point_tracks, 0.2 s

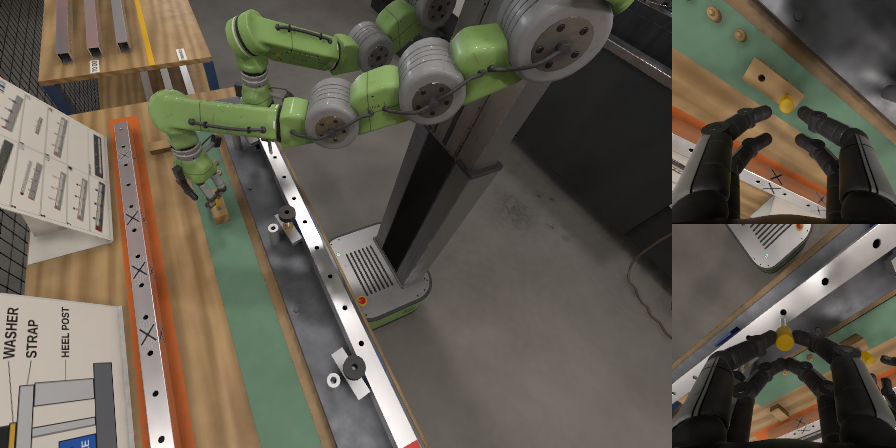R -202 -251 876, -8 56 82, -19 80 -57, 14, tips 18 -14 146, 18 16 146, -18 6 146, -18 -4 146. L -331 -73 816, -8 56 83, 86 46 -23, 27, tips 19 22 147, 18 -21 146, -18 -22 147, -18 22 147. Base. Camera 752, 8 -56 -83
0: (256.0, 91.5, 0.777)
1: (263.2, 127.1, 0.885)
2: (259.3, 135.0, 0.866)
3: (0.018, -0.014, 0.146)
4: (0.018, 0.016, 0.146)
5: (-0.018, 0.006, 0.146)
6: (-0.018, -0.004, 0.146)
10: (191.5, 160.6, 0.717)
11: (212.3, 198.5, 0.811)
12: (198.1, 190.2, 0.822)
13: (0.019, 0.022, 0.147)
14: (0.018, -0.021, 0.146)
15: (-0.018, -0.022, 0.147)
16: (-0.018, 0.022, 0.147)
base: (0.000, 0.000, 0.000)

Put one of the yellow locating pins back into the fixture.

0: (258.9, 92.5, 0.780)
1: (264.6, 129.8, 0.884)
2: (262.3, 134.4, 0.872)
3: (0.018, -0.001, 0.140)
4: (0.018, -0.002, 0.138)
5: (-0.018, -0.013, 0.136)
6: (-0.018, 0.016, 0.135)
10: (191.5, 160.5, 0.717)
11: (212.4, 198.5, 0.811)
12: (198.1, 190.2, 0.822)
14: (0.018, -0.022, 0.147)
15: (-0.018, -0.022, 0.146)
